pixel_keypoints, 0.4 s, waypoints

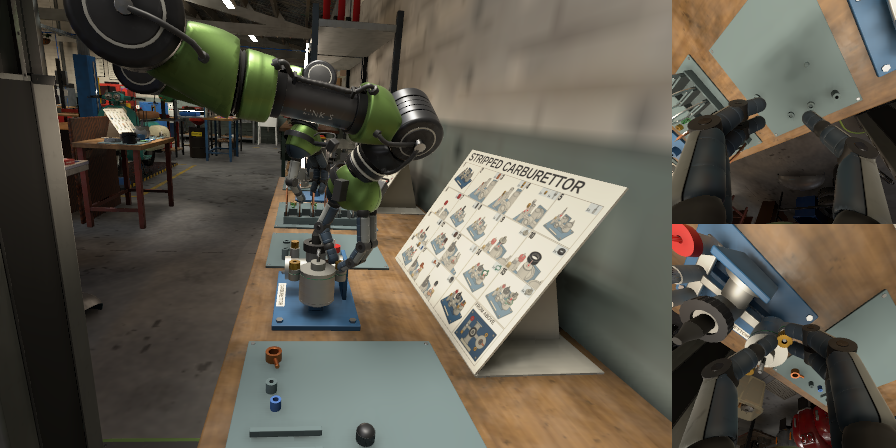R 9 56 631, -16 95 27, 80 29 -52, 9, tips 0 -16 144, 12 10 146, -12 11 146. L -60 -75 894, 8 88 46, -58 42 -70, 40, tips 0 29 146, 12 -28 146, -12 -28 146. Base. Camera 331, 6 -96 -28

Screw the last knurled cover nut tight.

R517443503503547504506554498t500508497i500491497m500490496 L467373500463458497482442503t500500500i500500500m500500500 B500500500
